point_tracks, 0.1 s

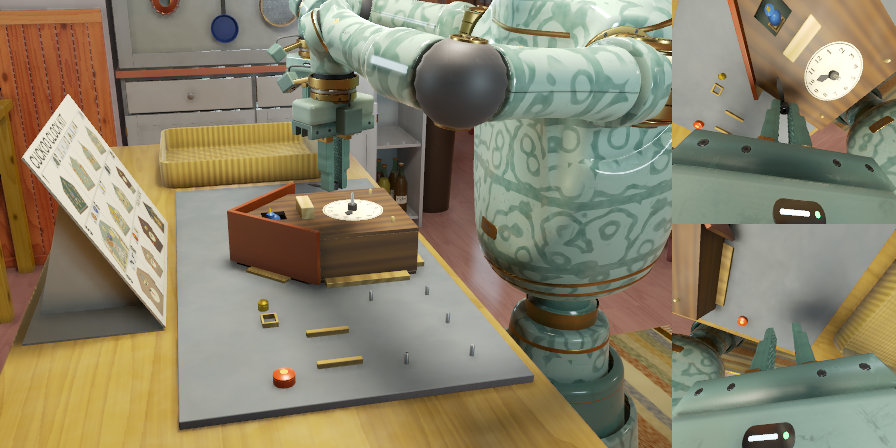R -35 -192 1318, 0 93 37, -76 -24 60, 23. L -3 -62 1019, 0 93 36, 79 -22 57, 12. Base. Camera 475, -1 -93 -36
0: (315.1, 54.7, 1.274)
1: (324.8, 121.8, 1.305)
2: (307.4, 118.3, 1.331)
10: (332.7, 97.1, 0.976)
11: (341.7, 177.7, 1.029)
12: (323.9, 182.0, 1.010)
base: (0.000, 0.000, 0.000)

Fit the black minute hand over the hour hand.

10: (343.2, 83.9, 1.009)
11: (348.4, 163.5, 1.058)
12: (336.8, 165.4, 1.049)
